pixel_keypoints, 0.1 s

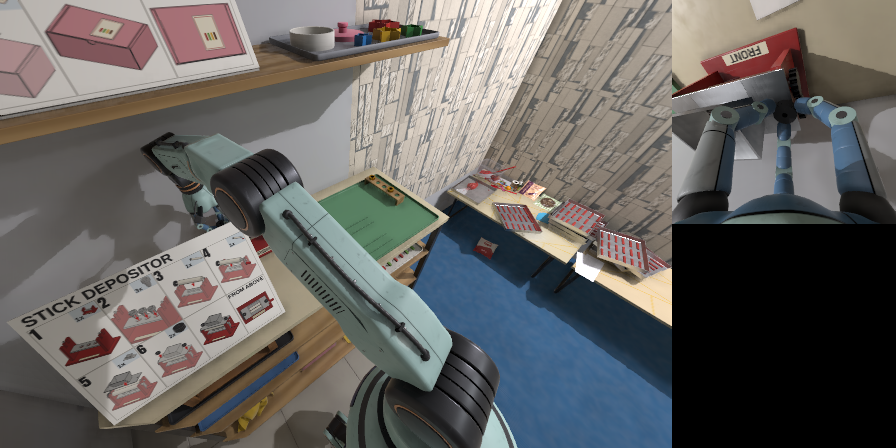R -352 -4 753, 11 61 79, -98 -8 20, 25, tips 0 -19 147, 19 12 147, -17 10 147. Base. Camera 1542, 0 -69 -73

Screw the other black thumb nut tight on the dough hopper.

R363456499389497503380497497t500503498i494495496m504497497 B500500500
